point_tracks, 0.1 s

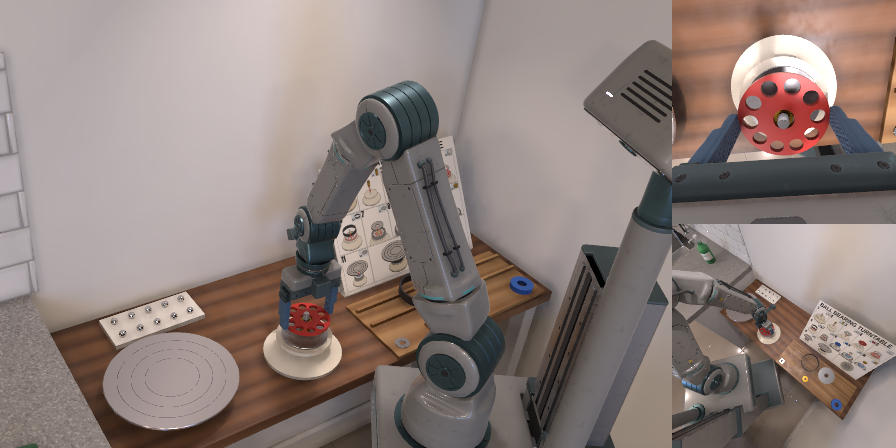R -59 183 1474, -11 83 55, 83 -23 51, 95. Base. Camera 1060, 10 -83 -54
0: (311.6, 266.3, 1.408)
1: (281.2, 322.1, 1.444)
2: (329.7, 305.5, 1.503)
base: (0.000, 0.000, 0.000)

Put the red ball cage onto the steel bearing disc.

0: (310.9, 271.8, 1.416)
1: (282.3, 326.8, 1.454)
2: (328.0, 310.9, 1.510)
